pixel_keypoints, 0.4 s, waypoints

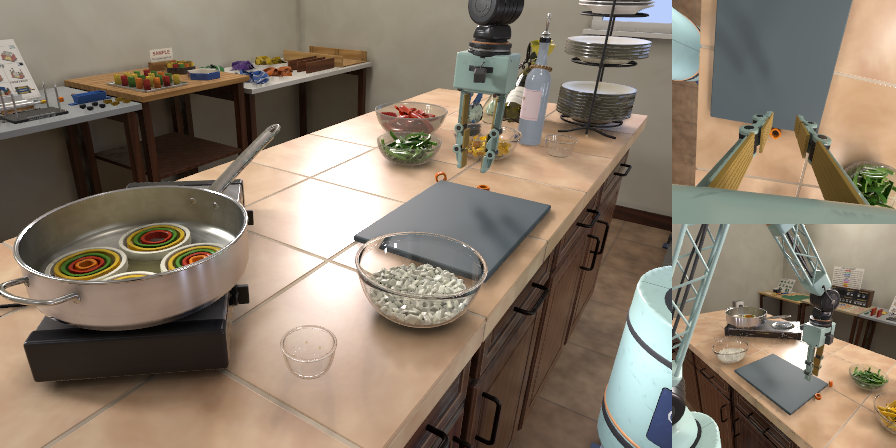R 326 -153 1243, -2 91 41, -84 -25 49, 44. Base. Camera 493, 0 -90 -43

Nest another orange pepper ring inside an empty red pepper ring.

R656335539663411539637403539 B500500500
